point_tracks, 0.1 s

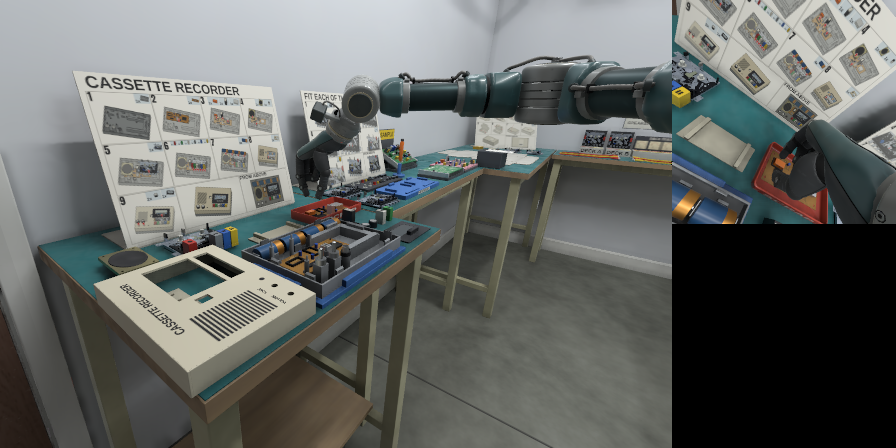R -52 -71 721, -4 94 33, -80 -23 56, 9, tips 15 30 124, 15 64 125, 6 44 74, -10 40 66, -21 39 59. Base. Camera 253, 3 -94 -34
0: (312.2, 135.0, 0.682)
1: (316.6, 192.2, 0.713)
2: (306.6, 189.9, 0.729)
3: (0.015, 0.030, 0.124)
4: (0.015, 0.064, 0.125)
5: (0.006, 0.044, 0.074)
6: (-0.010, 0.040, 0.066)
7: (-0.021, 0.039, 0.059)
base: (0.000, 0.000, 0.000)

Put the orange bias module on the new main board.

0: (310.4, 139.0, 0.712)
1: (314.5, 193.6, 0.744)
2: (305.0, 191.4, 0.760)
5: (0.006, 0.044, 0.075)
6: (-0.010, 0.040, 0.065)
7: (-0.021, 0.039, 0.058)
